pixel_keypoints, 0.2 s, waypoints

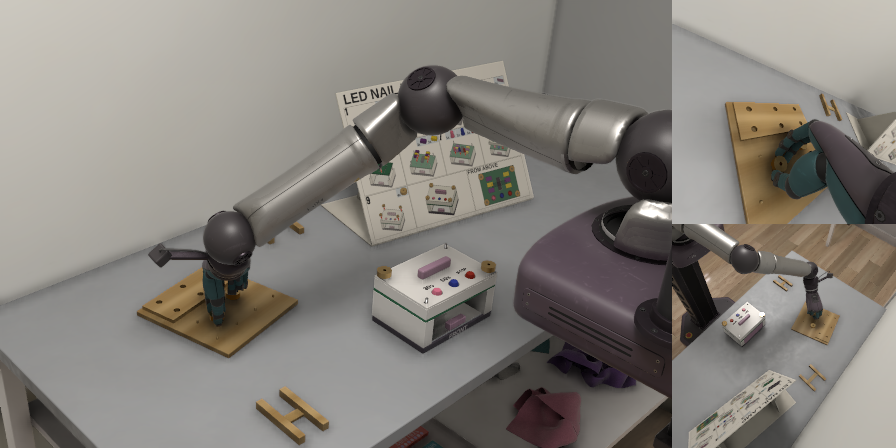R -197 146 1486, -4 87 49, -19 -49 85, 18, tips 16 30 124, 24 63 125, 7 62 125, -10 41 57, -22 41 52. Base. Camera 891, 3 -87 -49

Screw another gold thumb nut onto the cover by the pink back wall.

R379537500382635504380624496t500509498i500497499m500496498r499501499l500501499 B500500500
